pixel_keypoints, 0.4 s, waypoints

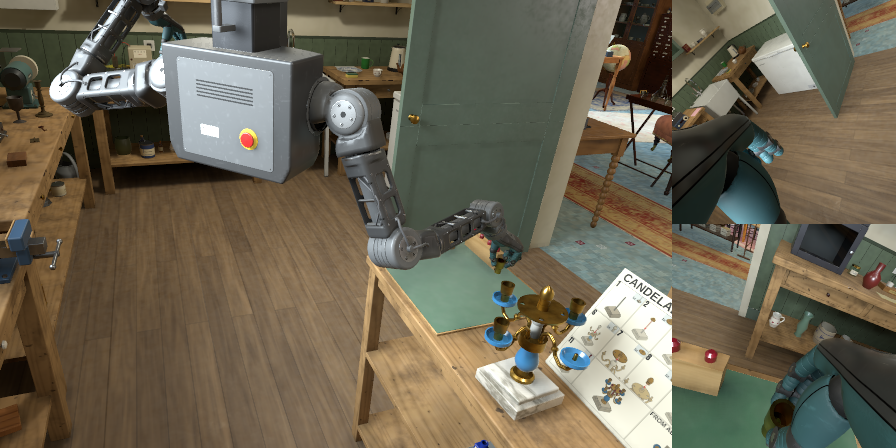R 500 116 1520, -8 79 61, 99 1 12, 20, tips 15 29 125, 24 63 126, 6 65 126, -10 41 58. L -515 -536 1599, -6 89 46, -43 39 -81, 96, tips 15 12 123, 21 -106 124, 4 -106 125, -13 -107 122. Base. Camera 861, 6 -89 -46

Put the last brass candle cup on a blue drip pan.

R688499420670548424678548424t502516495i498491497m499493497r500501498 L336189500326253500351246500 B500500500
